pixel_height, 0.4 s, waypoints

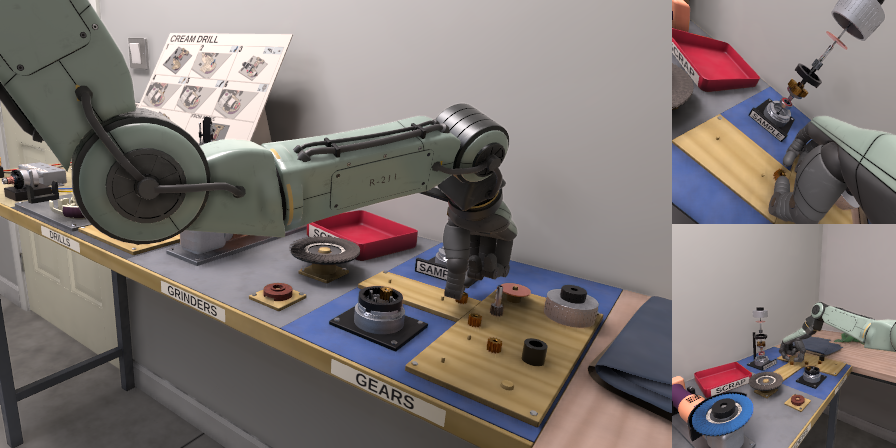R 199 308 685, 0 100 0, 55 1 83, 8, tips 22 37 129, 24 76 131, 8 52 90, -13 48 79. Base. Camera 324, 1 30 95, 100 -5 0

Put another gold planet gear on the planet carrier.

R462300001500503500498t500500498i500496499m500500499r500500500 B500500500
